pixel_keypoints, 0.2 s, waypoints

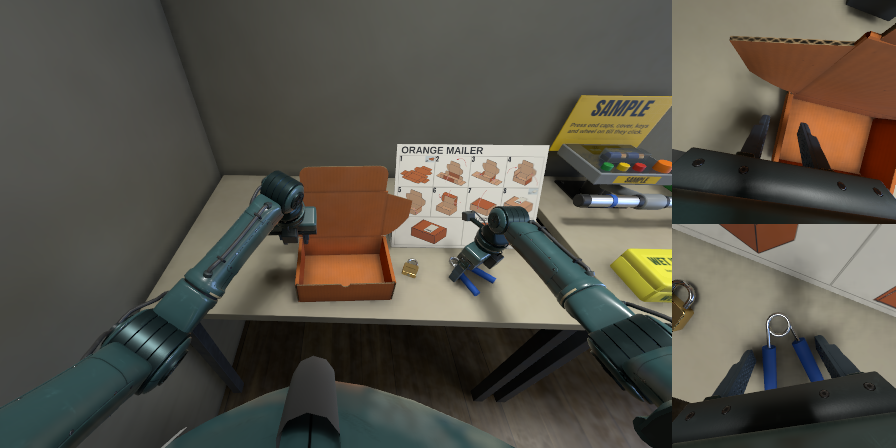R 357 126 739, -8 64 76, 85 -36 39, 83. L -100 37 663, -2 45 89, 100 -2 3, 40. Base. Head -4 43. Camera 610, 0 -73 -68

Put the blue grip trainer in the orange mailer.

R648529502 L453486500 B500500500
